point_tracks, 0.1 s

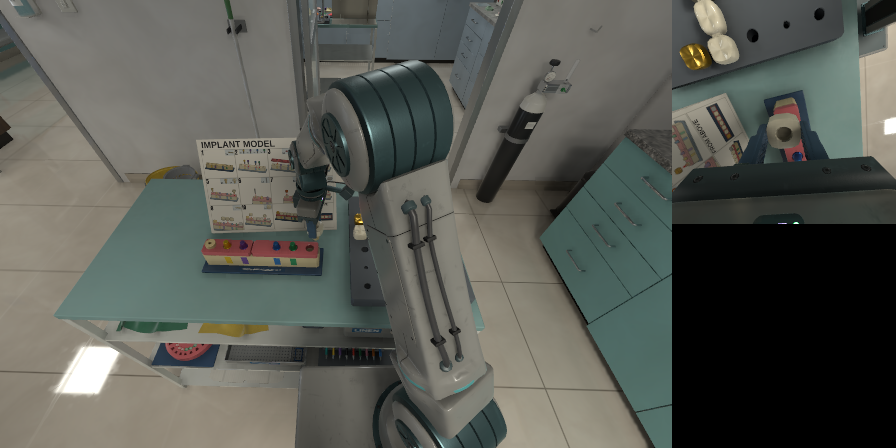R -56 8 756, 0 67 74, -19 73 -66, 41. Base. Camera 736, 0 -66 -75
0: (311.0, 192.1, 0.667)
1: (316.6, 217.7, 0.776)
2: (311.1, 234.6, 0.736)
base: (0.000, 0.000, 0.000)

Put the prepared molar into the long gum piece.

0: (303.0, 195.1, 0.672)
1: (307.6, 221.3, 0.778)
2: (305.5, 235.6, 0.744)
